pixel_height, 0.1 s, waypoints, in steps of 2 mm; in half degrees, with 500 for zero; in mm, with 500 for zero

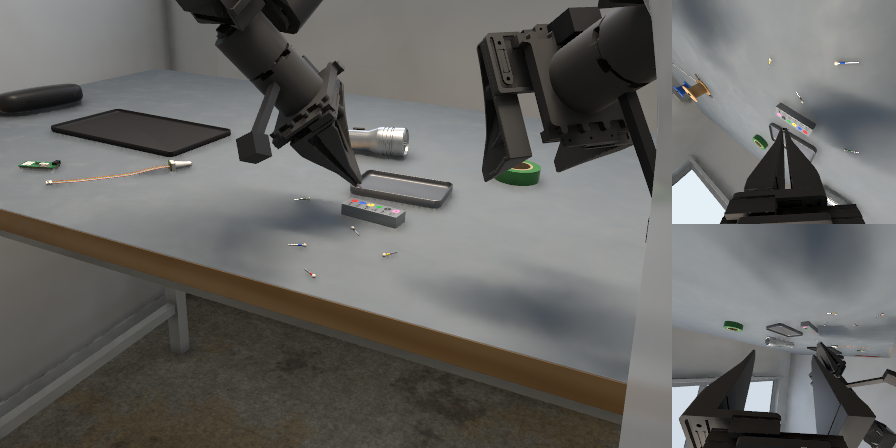R 178 174 531, -26 57 78, -94 2 -34, 75. L 24 226 643, 66 73 19, -75 61 25, 3. Camera 1085, 1 40 91, 100 -3 0

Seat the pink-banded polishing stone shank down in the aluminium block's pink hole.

R527166455500500500500 L374168433436449494498
